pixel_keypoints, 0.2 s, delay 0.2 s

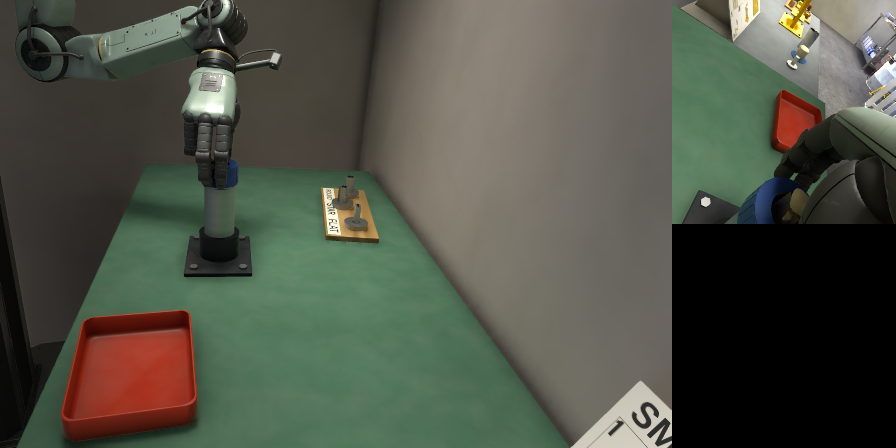R -199 -94 878, -9 91 40, 0 41 -91, 69, tips 19 12 149, 31 100 150, 8 99 150, -13 48 79. Camera 1245, 10 -91 -41

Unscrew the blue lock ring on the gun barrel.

R385311500393408491374425511t501507500i500491500m500492500r500500499
